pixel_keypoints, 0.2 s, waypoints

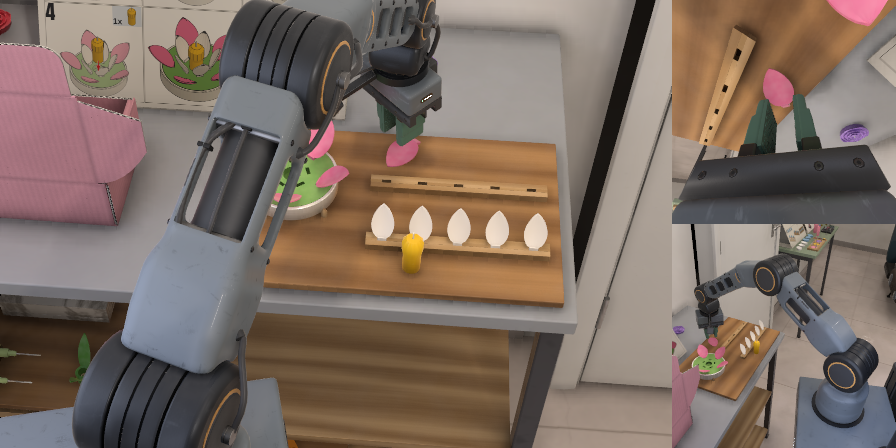R 84 -128 1403, 6 60 80, -62 -60 50, 22. Camera 1069, 0 -64 -77

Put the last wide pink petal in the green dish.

R566243493584369488549325498
